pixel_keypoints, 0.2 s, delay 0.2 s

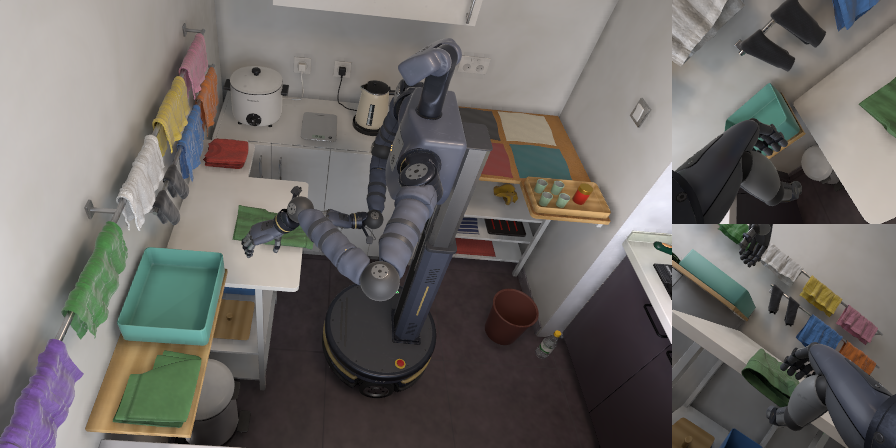R -73 33 1820, -80 47 37, -59 -50 -64, 56, tips 15 11 124, 21 82 125, 4 82 125, -12 82 122, -27 85 109. L -219 73 1467, -10 68 73, 99 9 5, 56, tips 15 -12 125, 21 -82 126, 4 -82 125, -12 -83 122, -28 -85 109. Base. Camera 1370, 9 -68 -73

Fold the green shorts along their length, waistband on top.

R498490501480521503465504499t500500500i500500500m500500500r500500500 L427494500442536500414533500t500500500i500500500m499500500r500500500l500500500
